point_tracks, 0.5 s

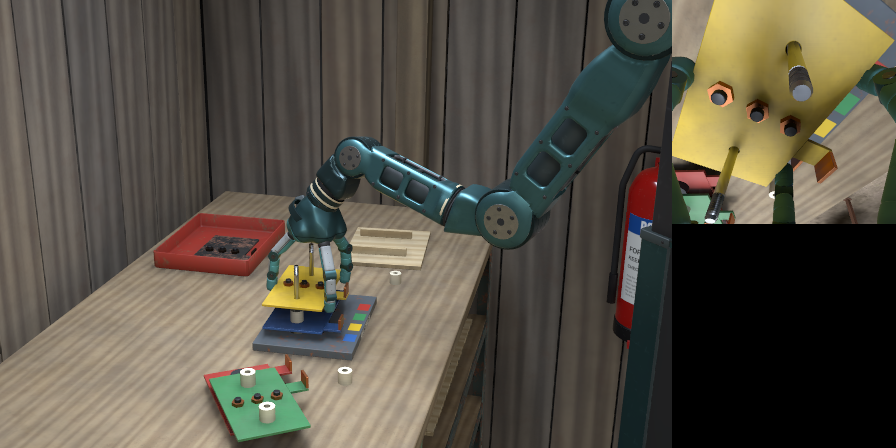R -31 107 1558, 0 94 34, 98 7 -20, 125, tips 0 -78 152, 58 34 153, -58 33 153. Base. Camera 1555, 0 -94 -34
0: (315.7, 219.2, 1.517)
1: (274.8, 282.7, 1.573)
2: (358.7, 290.0, 1.544)
3: (0.000, -0.078, 0.152)
4: (0.058, 0.034, 0.153)
5: (-0.058, 0.033, 0.153)
base: (0.000, 0.000, 0.000)

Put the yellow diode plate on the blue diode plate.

0: (316.3, 226.2, 1.521)
1: (279.5, 289.6, 1.575)
2: (354.6, 296.4, 1.549)
3: (0.000, -0.067, 0.154)
4: (0.052, 0.029, 0.154)
5: (-0.052, 0.028, 0.154)
